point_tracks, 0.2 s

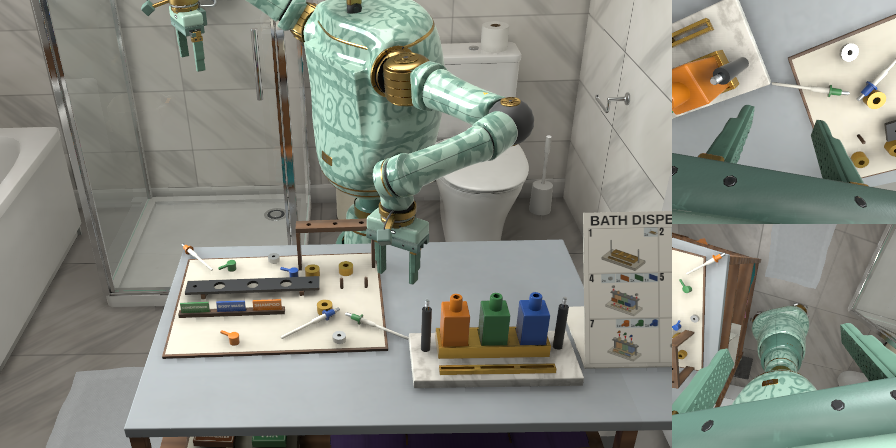R -348 -400 1830, 4 85 53, -47 -45 76, 110. L 120 93 1475, 4 85 53, -83 -26 49, 60. Base. Camera 1032, -3 -85 -53
0: (184.0, 8.1, 1.766)
1: (200.2, 65.5, 1.780)
2: (182.7, 50.1, 1.879)
10: (396.6, 218.2, 1.412)
11: (378.9, 264.5, 1.495)
12: (414.6, 276.6, 1.456)
base: (0.000, 0.000, 0.000)

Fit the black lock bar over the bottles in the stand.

0: (184.1, 8.2, 1.766)
1: (200.2, 65.6, 1.781)
2: (182.7, 50.2, 1.879)
10: (371.3, 219.4, 1.441)
11: (356.8, 263.1, 1.528)
12: (387.7, 277.9, 1.482)
